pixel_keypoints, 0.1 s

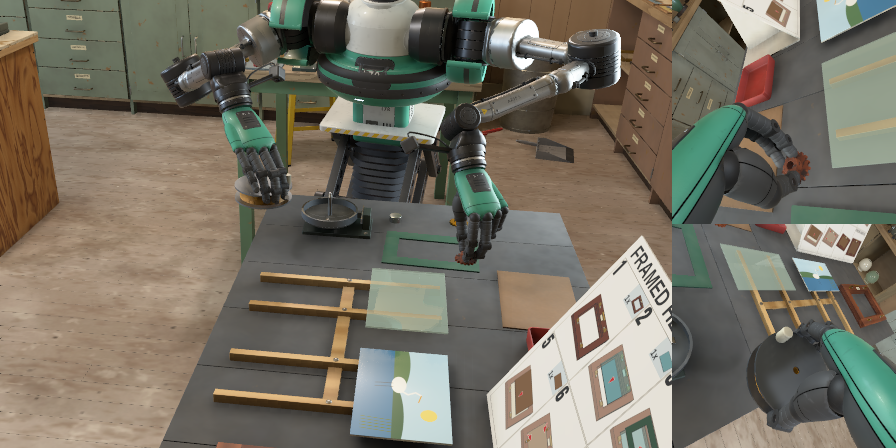R -138 -73 1265, -4 88 47, 56 42 -72, 92, tips 9 19 127, 21 126 111, 3 126 114, -13 123 111, -29 118 91. L 227 45 1205, -3 90 43, -29 -42 86, 11, tips 15 -33 124, 24 -61 126, 6 -58 125, -10 -42 56, -22 -42 51. Base. Camera 644, 3 -89 -45

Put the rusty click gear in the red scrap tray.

R422344500411424496436453504t501516499i499494503m501495502r500499500 L653451473643547468648554475t501488496i499508497m500504497r500500500l501501501 B500500500
